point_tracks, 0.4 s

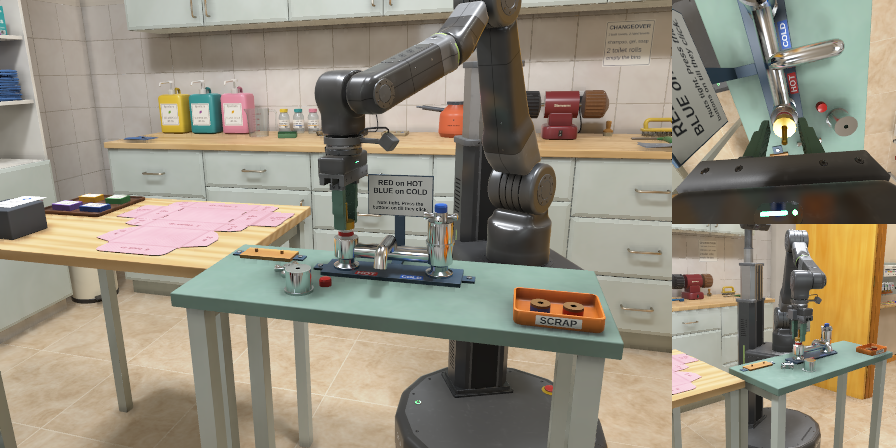R 18 -8 974, 3 96 27, -41 26 -87, 40. Camera 1175, -3 -96 -27
0: (343.0, 152.7, 0.942)
1: (351.1, 214.6, 1.000)
2: (338.1, 222.9, 0.948)

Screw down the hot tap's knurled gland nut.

0: (342.8, 152.4, 0.941)
1: (342.3, 215.7, 0.992)
2: (346.8, 221.1, 0.955)
